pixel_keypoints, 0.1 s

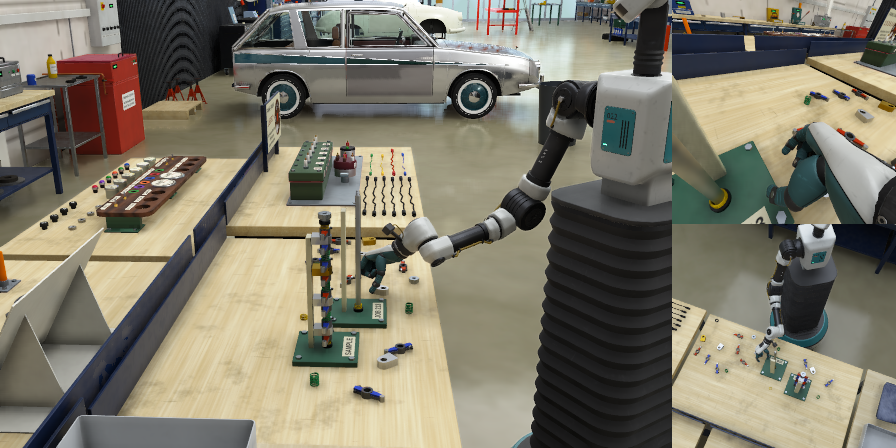R 83 172 1952, -40 92 1, -58 -26 77, 32, tips 15 14 124, 15 79 126, 7 43 74, -10 40 66, -21 39 59. Base. Camera 1587, -1 -95 -32

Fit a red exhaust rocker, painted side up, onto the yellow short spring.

R539522524528583524517574527t500500500i500500500m500501499r500501499l500500500 B500500500
